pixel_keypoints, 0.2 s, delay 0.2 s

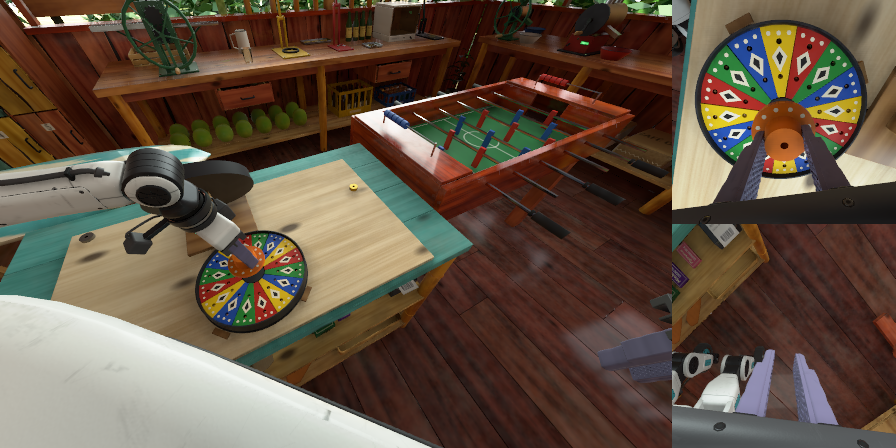R 415 202 320, 0 66 75, 92 30 -26, 25. L -213 75 517, 11 52 84, -83 -43 37, 44. Base. Head 18 49. Camera 557, 0 -66 -75

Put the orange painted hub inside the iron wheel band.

L387529577405554558421570567 B500500500
